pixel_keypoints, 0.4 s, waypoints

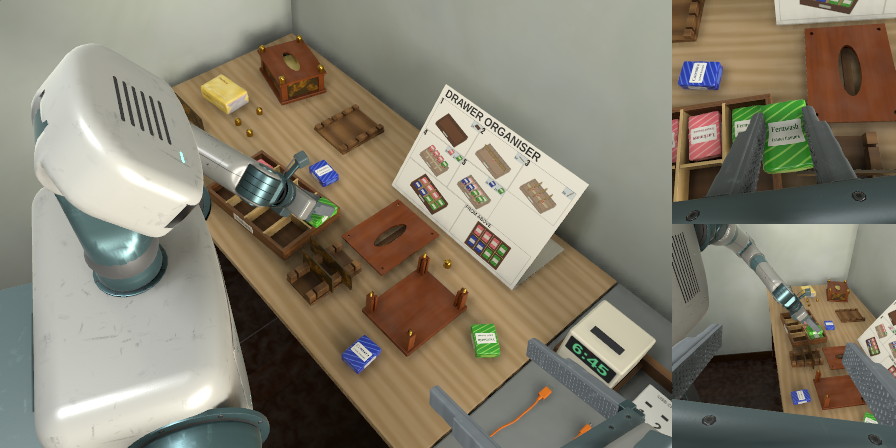R 170 166 668, -50 -41 76, 87 -28 41, 128. L -34 -43 1409, 45 12 88, 71 54 -44, 39. Base. Camera 1205, 0 -63 -78

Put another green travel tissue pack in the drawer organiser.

R740838500 L425476535461497535446479532 B500500500
